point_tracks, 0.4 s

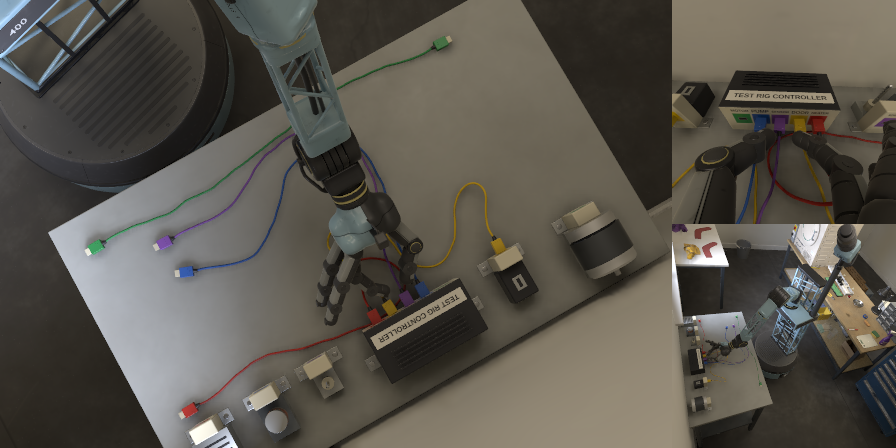R 97 96 1417, 39 77 50, -88 47 -3, 21, tips 0 -23 176, 30 124 158, 0 21 178, -30 123 157. Base. Camera 1486, 0 -8 -100
0: (365.2, 224.8, 1.358)
1: (402.0, 273.3, 1.418)
2: (381.1, 284.6, 1.417)
3: (0.000, -0.023, 0.176)
4: (0.030, 0.124, 0.158)
5: (0.000, 0.021, 0.178)
6: (-0.030, 0.123, 0.157)
base: (0.000, 0.000, 0.000)

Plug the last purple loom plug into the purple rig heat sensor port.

0: (357.6, 209.6, 1.320)
1: (388.1, 263.2, 1.385)
2: (365.3, 271.9, 1.383)
4: (0.030, 0.124, 0.157)
6: (-0.030, 0.124, 0.156)
